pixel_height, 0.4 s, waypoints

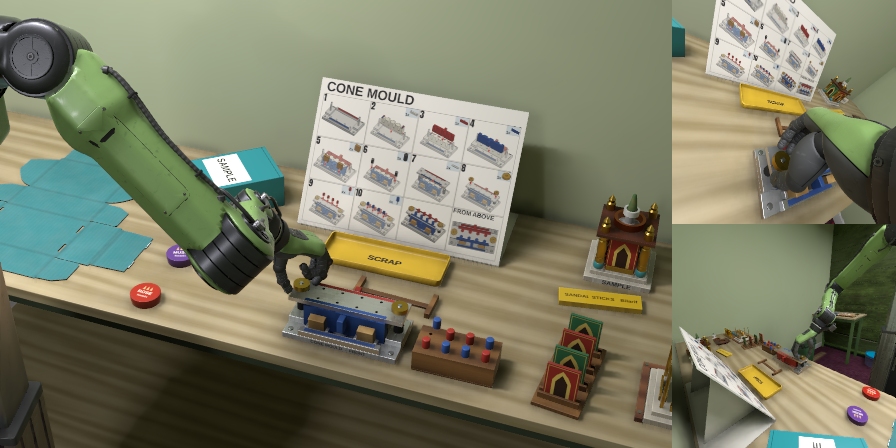R -55 1098 1389, 2 100 2, 84 -3 54, 36, tips 15 21 124, 24 72 125, 6 72 125, -10 40 66. Base. Camera 1180, 0 57 82, 100 -1 0

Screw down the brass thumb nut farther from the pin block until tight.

R300280082500500500492t500504500i500496500m500495500r500500500 B500500500
